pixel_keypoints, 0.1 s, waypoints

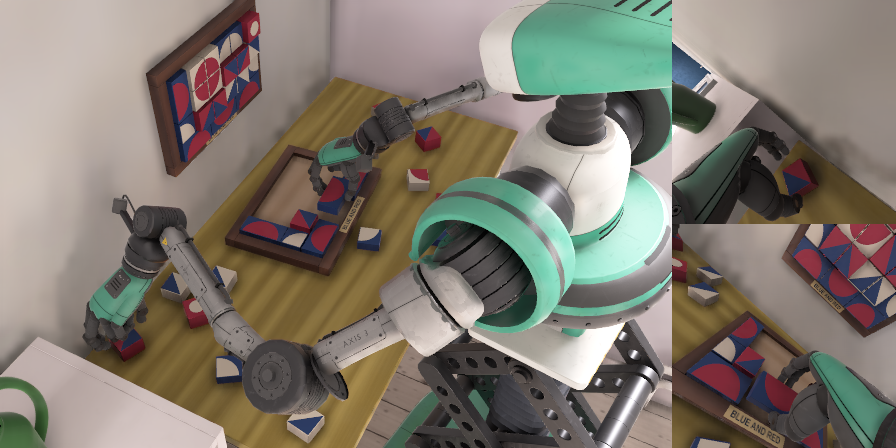R -1 -65 1420, -1 70 72, -93 -27 25, 39, tips 15 19 124, 23 73 125, 7 73 125, -10 42 56, -22 41 51. L -358 174 1201, -1 69 72, 75 -47 47, 56, tips 15 -11 125, 24 -82 126, 6 -82 125, -10 -40 66, -21 -39 59. Base. Camera 1045, 1 -70 -72

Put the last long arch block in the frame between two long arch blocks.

R499388508509462509488453506t501513497i499494499m500493498r500500500l501499501 L270585501307634501264673499t500501500i500500500r500500499l499499499 B500500500
